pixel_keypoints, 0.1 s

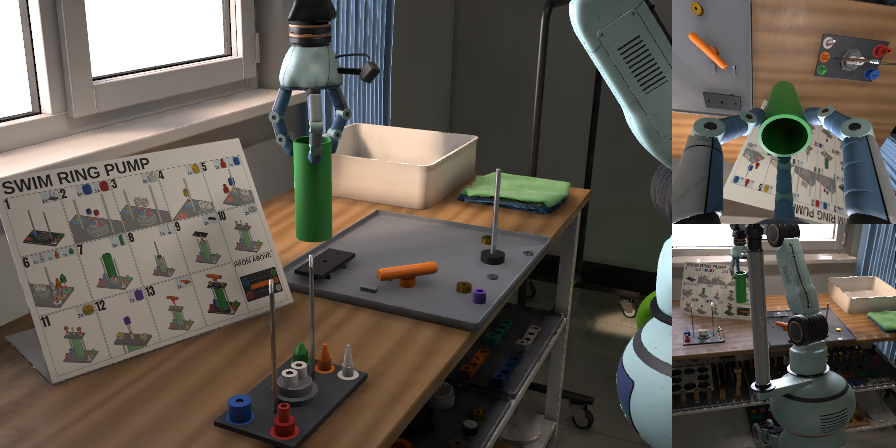R -35 -112 1161, 1 95 33, -79 21 -58, 49, tips 0 -32 146, 29 17 147, -28 16 147. Base. Camera 565, 0 -95 -32

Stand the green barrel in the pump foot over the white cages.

R457265459474389456442396463t500517494i480485491m520488491 B500500500
